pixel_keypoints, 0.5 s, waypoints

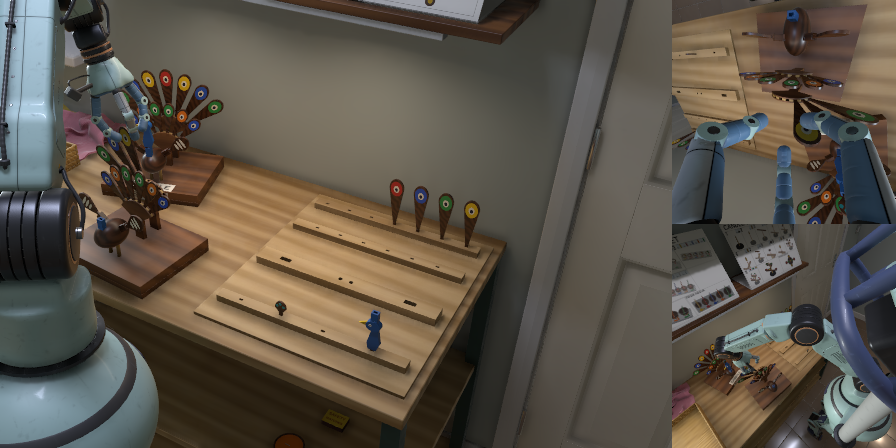R -416 -188 1448, 27 87 42, -46 -26 85, 43, tips 0 -29 147, 26 15 146, -26 15 146. Base. Camera 919, 3 -83 -56

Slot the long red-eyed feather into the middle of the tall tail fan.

R304258488332348491322339494i501500500m500500500 B500500500
